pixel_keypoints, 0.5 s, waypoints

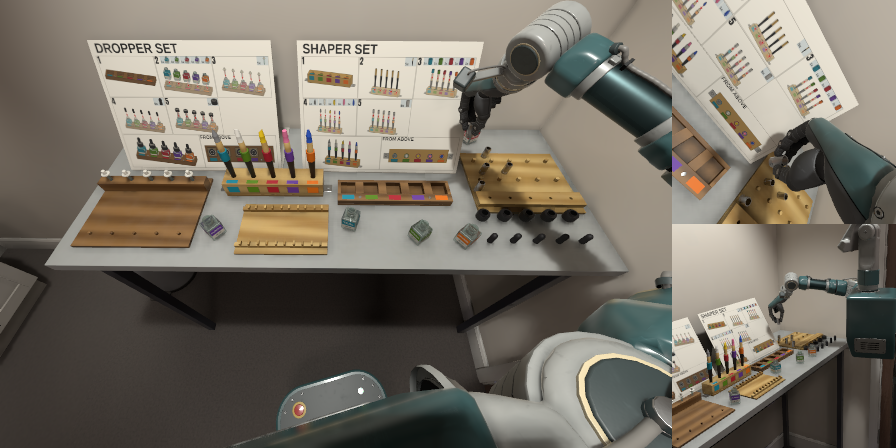R 302 -214 585, 23 57 79, -17 -77 61, 8, tips 15 35 124, 24 59 126, 6 58 125, -10 43 56, -22 42 51. Base. Camera 537, 0 -55 -83

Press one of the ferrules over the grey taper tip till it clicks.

R581246452583341463580334456t501514495i498490497m500494497r500500500l500500500 B500500500
